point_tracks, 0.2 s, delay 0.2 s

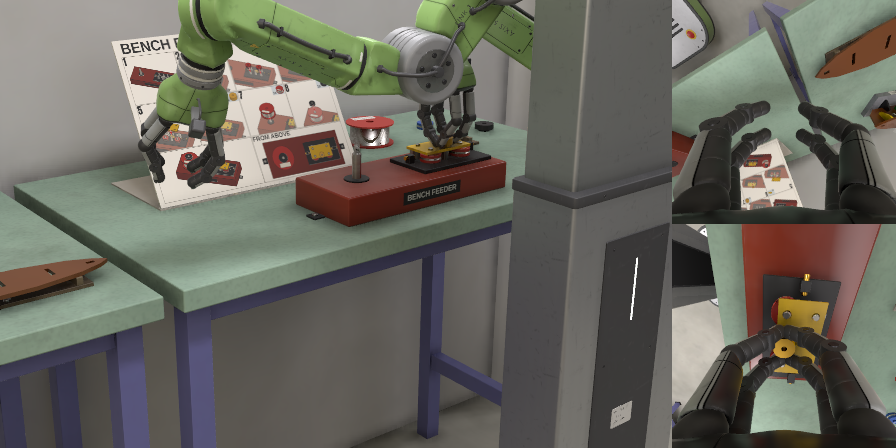R 193 -152 1859, 0 94 33, -69 -24 68, 0, tips 19 -5 147, 18 5 147, -18 6 146, -18 -4 146. L -220 -76 1460, -28 76 59, -95 -14 -27, 30, tips 18 23 146, 18 -23 146, -18 -23 147, -18 23 147. Base. Camera 569, 0 -94 -33
0: (447.5, 68.8, 1.819)
1: (449.2, 137.6, 1.852)
2: (440.5, 135.4, 1.865)
3: (0.019, -0.005, 0.147)
4: (0.018, 0.005, 0.147)
5: (-0.018, 0.006, 0.146)
6: (-0.018, -0.004, 0.146)
10: (193.0, 95.5, 1.390)
11: (157.6, 165.0, 1.453)
12: (193.7, 170.6, 1.467)
13: (0.018, 0.023, 0.146)
14: (0.018, -0.023, 0.146)
15: (-0.018, -0.023, 0.147)
16: (-0.018, 0.023, 0.147)
base: (0.000, 0.000, 0.000)

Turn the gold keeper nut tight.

0: (446.8, 69.0, 1.819)
1: (447.0, 138.0, 1.850)
2: (441.8, 135.3, 1.868)
3: (0.018, 0.006, 0.142)
4: (0.018, -0.011, 0.139)
5: (-0.018, -0.009, 0.139)
6: (-0.018, 0.011, 0.139)
10: (192.9, 95.4, 1.390)
11: (157.6, 165.0, 1.454)
12: (193.6, 170.6, 1.467)
15: (-0.018, -0.022, 0.146)
